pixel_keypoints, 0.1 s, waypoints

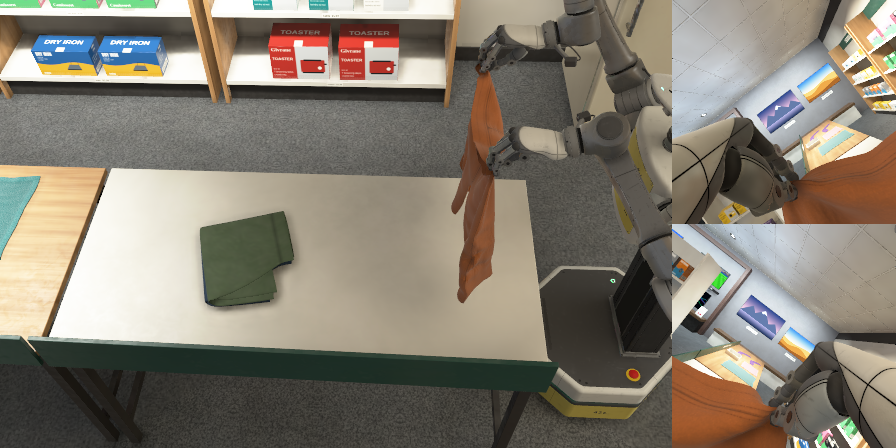R 370 -387 1657, -54 48 70, -84 -37 -40, 0, tips 17 42 134, 26 55 136, 4 54 135, -11 51 131. L 350 -132 1463, -53 49 70, 85 37 39, 0, tips 17 -44 134, 26 -58 136, 5 -60 136, -11 -52 132. Base. Camera 1693, -4 -61 -79

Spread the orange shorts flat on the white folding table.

R684215500652267500645261500t507545473i492472485m501488493r500501500 L700360500662411500656405500t506456474i493528485m501514493r500500500 B501501500
